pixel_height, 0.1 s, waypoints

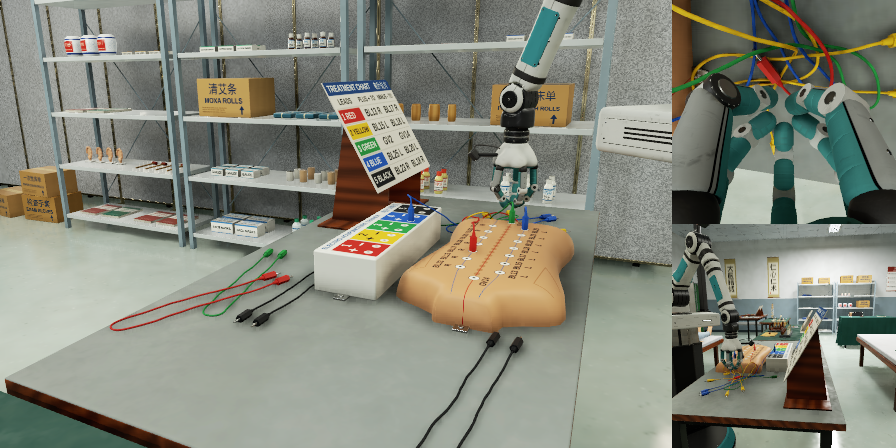R 435 320 1322, 1 100 0, 90 -1 44, 19, tips 0 -22 145, 15 -5 145, 9 12 144, -9 12 144, -14 -5 145. Base. Camera 395, 0 27 96, 100 1 0

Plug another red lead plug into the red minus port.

R512195087500499501505t500502500i501499501m501501501r499501501l498499500 B500499500
